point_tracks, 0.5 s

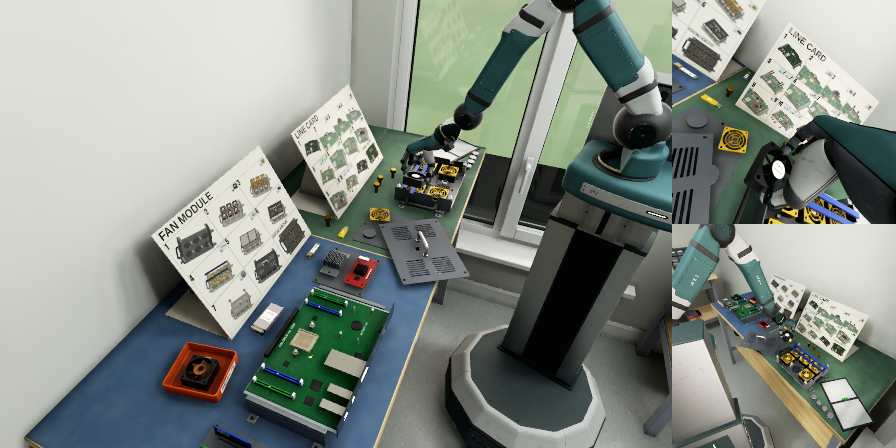R 239 -149 1333, -4 82 57, -83 -35 44, 37, tips 15 11 124, 15 80 125, 7 45 63. Base. Camera 832, 0 -79 -62
0: (420.7, 136.0, 1.265)
1: (423.1, 176.2, 1.320)
2: (406.1, 170.6, 1.346)
3: (0.015, 0.011, 0.124)
4: (0.015, 0.080, 0.125)
5: (0.007, 0.045, 0.063)
base: (0.000, 0.000, 0.000)

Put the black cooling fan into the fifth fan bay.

0: (420.5, 136.1, 1.265)
1: (420.8, 175.6, 1.323)
2: (408.1, 171.4, 1.342)
3: (0.016, 0.034, 0.121)
4: (0.017, 0.058, 0.122)
base: (-0.113, 0.002, -0.027)
